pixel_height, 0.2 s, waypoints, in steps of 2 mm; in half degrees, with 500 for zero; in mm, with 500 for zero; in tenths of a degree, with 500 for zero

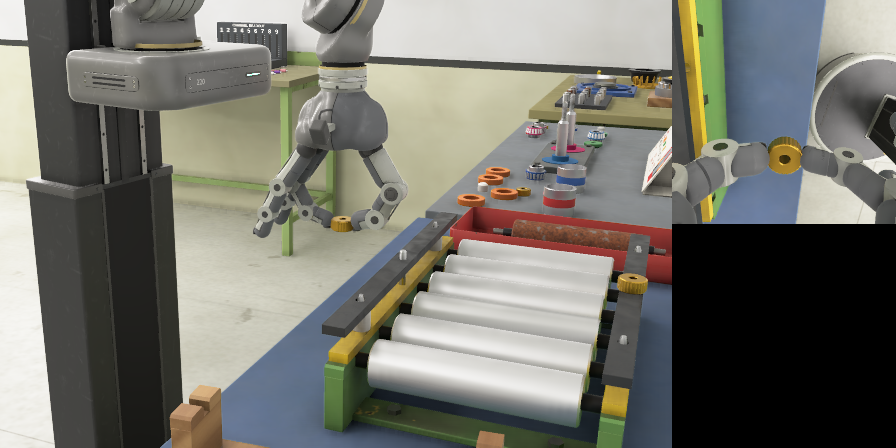R 11 305 1005, 1 100 -1, -93 1 36, 23, tips 0 -24 157, 30 100 174, 0 23 160, -30 102 173. Base. Camera 1248, 0 29 96, 100 -1 0

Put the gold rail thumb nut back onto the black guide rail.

R375216485501457501486t500508497i500496501m500487495r500495502 B500500500
